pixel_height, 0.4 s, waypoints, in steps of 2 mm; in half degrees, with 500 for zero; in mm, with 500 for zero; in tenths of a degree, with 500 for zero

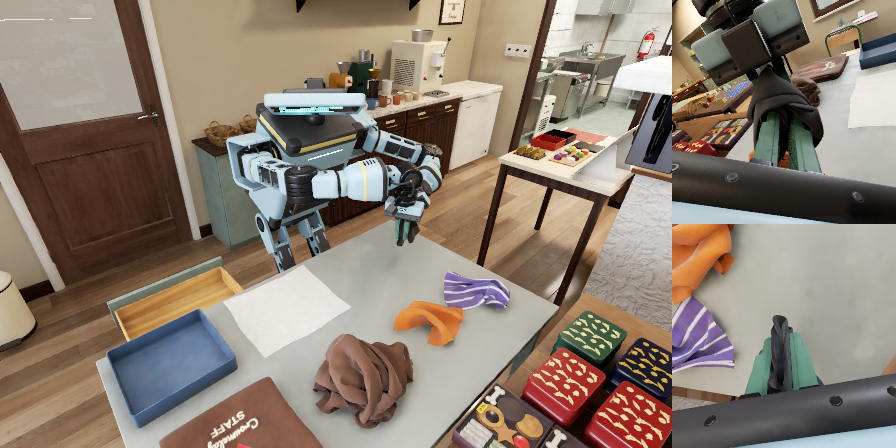R 212 641 999, 0 100 1, -92 0 38, 14. L 235 618 1061, -39 5 -92, -72 61 33, 11. Base. Camera 1649, 0 51 86, 100 0 0

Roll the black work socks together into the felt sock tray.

R399238503500500500496 L405219515 B500500500
